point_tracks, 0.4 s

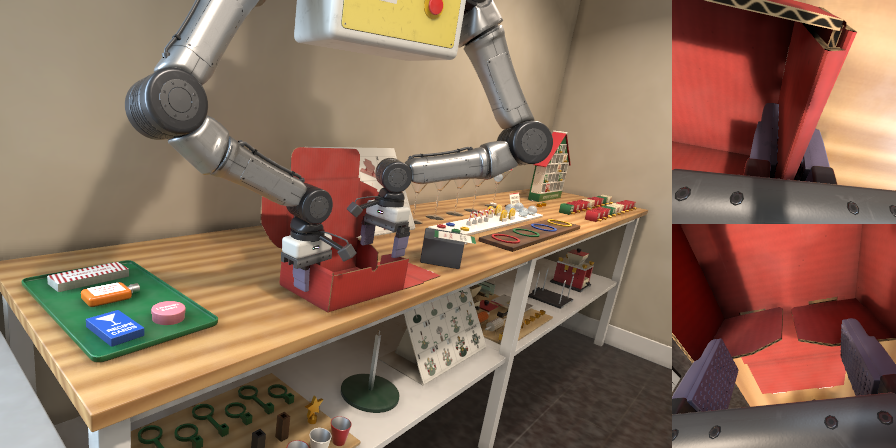R 112 52 1141, -12 96 26, -69 -27 67, 89. L -64 123 997, -6 95 30, -72 17 -67, 13. Base. Camera 1281, 11 -96 -26
0: (388.9, 196.1, 1.109)
1: (399.1, 251.4, 1.104)
2: (365.0, 237.9, 1.177)
10: (306.9, 227.2, 0.961)
11: (298.7, 283.1, 0.986)
12: (310.6, 279.2, 1.008)
base: (0.000, 0.000, 0.000)

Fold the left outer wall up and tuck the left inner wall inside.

0: (387.3, 200.9, 1.115)
1: (398.4, 255.9, 1.110)
2: (364.0, 242.4, 1.184)
10: (308.3, 226.3, 0.963)
11: (298.4, 282.0, 0.986)
12: (307.5, 279.7, 1.003)
